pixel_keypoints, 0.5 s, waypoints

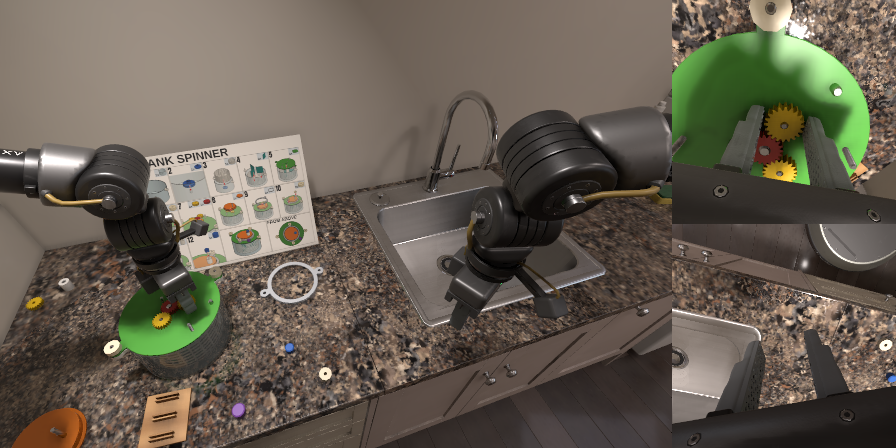R 206 142 513, 0 72 69, -71 49 -51, 35. L -299 150 632, 0 72 69, 68 51 -53, 36. Base. Camera 669, 0 -72 -69

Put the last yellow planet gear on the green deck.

R651559500 L300520449331604445320572457 B500500500
